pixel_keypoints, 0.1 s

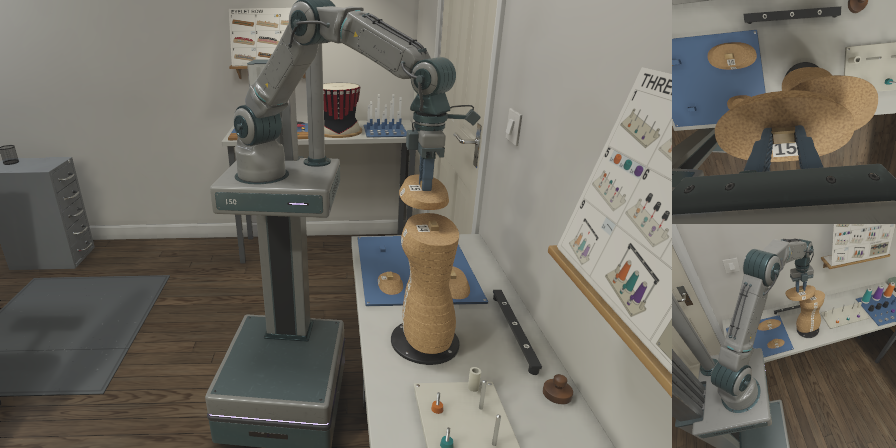R 195 -91 1077, 1 90 43, 1 43 -90, 27. Base. Camera 740, -2 -91 -42

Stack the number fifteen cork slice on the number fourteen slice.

R599370458593449457596458463 B500500500
